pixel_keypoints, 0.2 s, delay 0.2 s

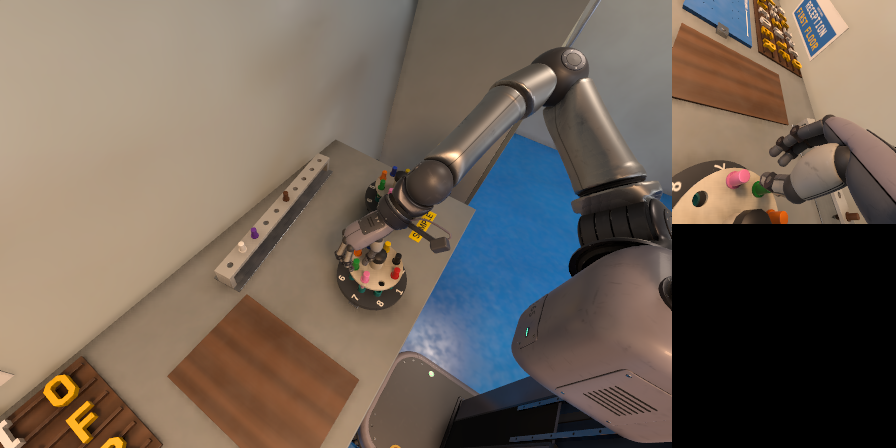R 41 73 575, -8 65 76, -97 14 -22, 17, tips 13 24 104, 20 54 106, 5 54 105, -9 35 50. Base. Camera 630, 8 -61 -79

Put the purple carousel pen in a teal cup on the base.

R467455546478517540459520544t500500500i500501500m500500500r500499505 B500500500
